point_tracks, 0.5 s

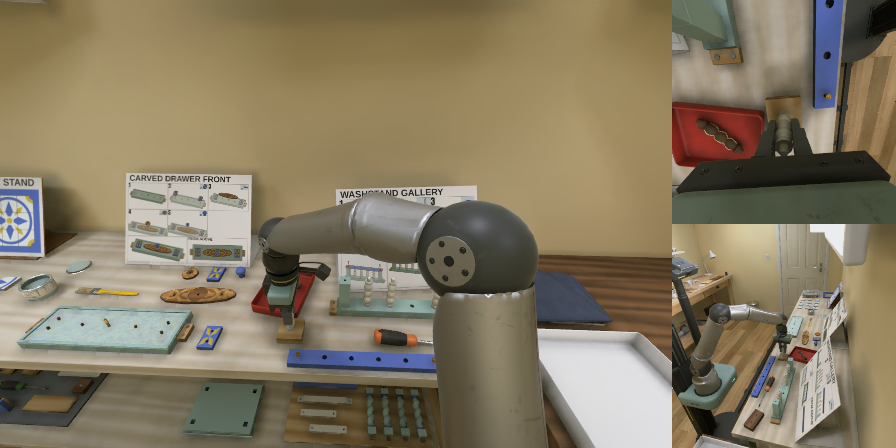R -111 216 643, 0 85 52, -4 52 -85, 20. Camera 583, 0 -86 -52
0: (283.0, 275.9, 0.580)
1: (289.6, 307.4, 0.660)
2: (286.5, 320.9, 0.626)

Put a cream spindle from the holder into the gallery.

0: (288.5, 262.7, 0.562)
1: (293.9, 299.9, 0.633)
2: (292.4, 306.6, 0.616)
